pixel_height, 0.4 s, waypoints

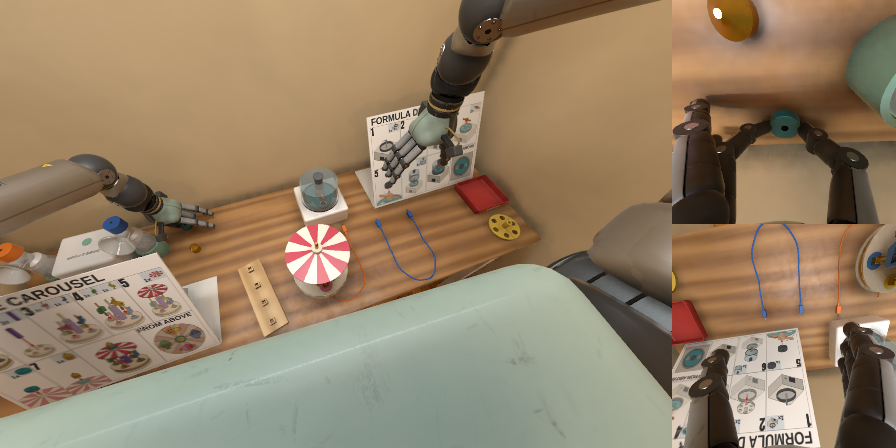R 201 400 407, 0 100 0, -96 0 -27, 126, tips 0 -75 145, 23 74 147, 0 74 147, -23 74 147. L -507 644 389, -4 98 21, -98 0 -19, 28, tips 0 25 145, 23 -87 141, 0 -21 146, -23 -82 143. Base. Camera 667, 0 86 51, 100 0 0

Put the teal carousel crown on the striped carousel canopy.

R417165267 L181220040499499500485t500490497i500500500m500513496r500504502 B500500500
